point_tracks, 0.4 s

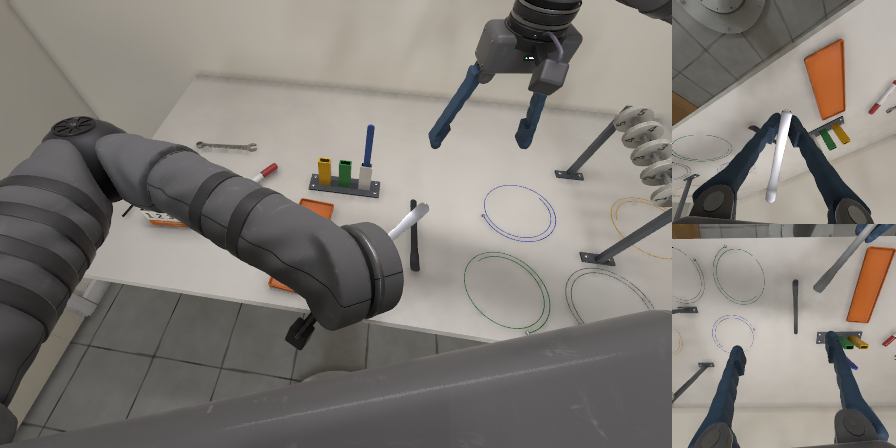R 226 -136 485, 0 54 84, -100 0 0, 124. L 26 80 516, 6 15 99, -65 -74 15, 8. Camera 613, 0 -54 -84
0: (516.1, 62.0, 0.384)
1: (524.2, 136.9, 0.485)
2: (432.9, 136.7, 0.485)
10: (348.9, 271.3, 0.398)
11: (344.7, 264.5, 0.518)
12: (355.9, 277.4, 0.514)

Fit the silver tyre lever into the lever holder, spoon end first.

0: (516.0, 62.0, 0.384)
1: (524.1, 136.9, 0.485)
2: (432.8, 136.7, 0.485)
10: (330.3, 214.8, 0.401)
11: (337.3, 199.1, 0.517)
12: (338.9, 210.8, 0.520)
